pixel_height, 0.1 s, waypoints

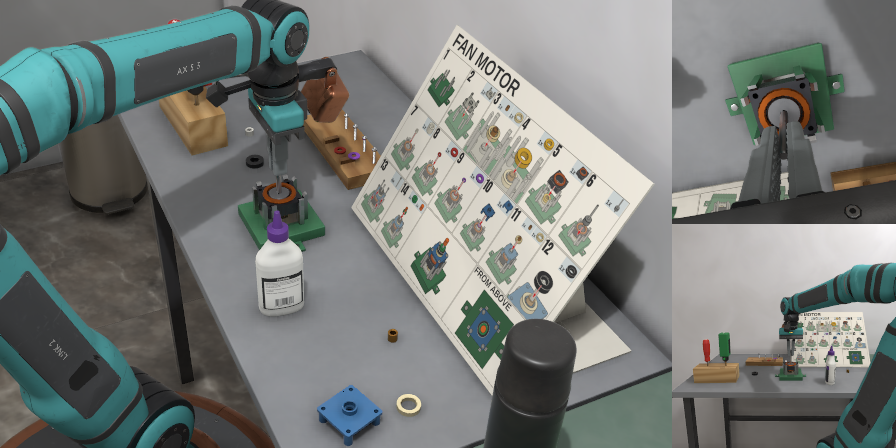R -87 769 1110, 0 100 0, -41 0 91, 7. Camera 889, 0 62 78, 100 0 0

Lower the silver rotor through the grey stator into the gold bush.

R277165116500500500493
